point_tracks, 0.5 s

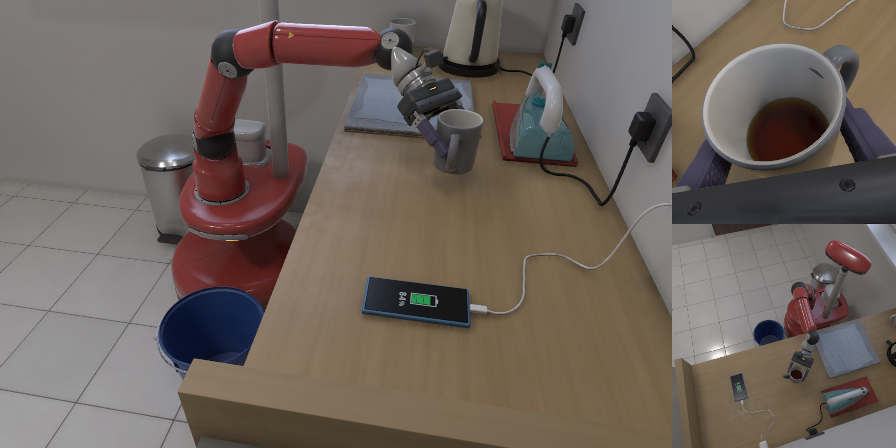R 224 -148 879, 52 83 -19, -79 38 -49, 78. Camera 1268, 0 -79 -61
0: (421.2, 90.4, 0.903)
1: (474.9, 134.0, 0.903)
2: (439.4, 149.8, 0.856)

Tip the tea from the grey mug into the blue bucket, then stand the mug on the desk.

0: (364.4, 83.6, 0.908)
1: (407.1, 134.3, 0.886)
2: (363.4, 142.5, 0.861)
